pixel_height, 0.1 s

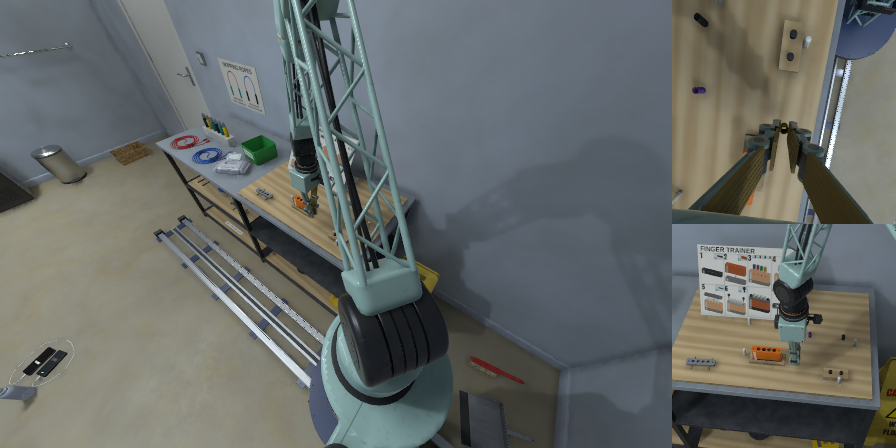R -111 741 725, 0 100 -1, -61 0 -79, 13. Base. Camera 860, 0 75 66, 100 0 0

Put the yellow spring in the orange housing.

R308200134501500500496 B500500500
